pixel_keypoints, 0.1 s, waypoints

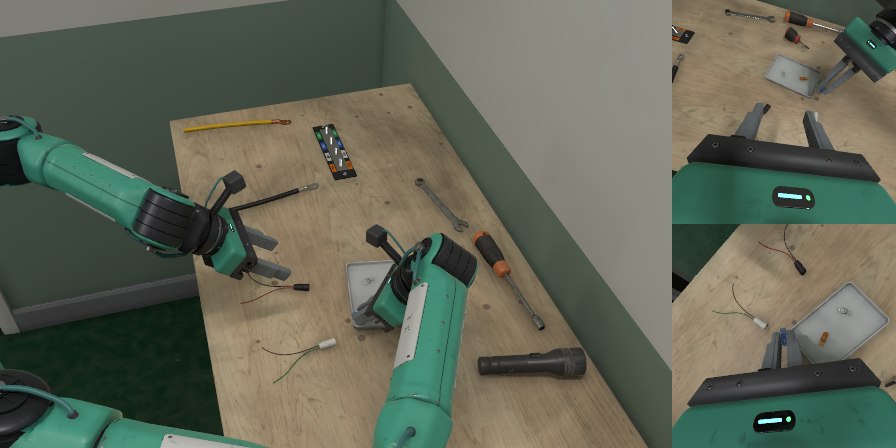R 45 145 1132, -51 42 75, 44 -62 65, 9. L -97 55 1116, 69 30 66, 36 65 -67, 60. Camera 944, -1 -73 -69

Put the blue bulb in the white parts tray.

R581556531537603532541590526 L379517501446576500432526500
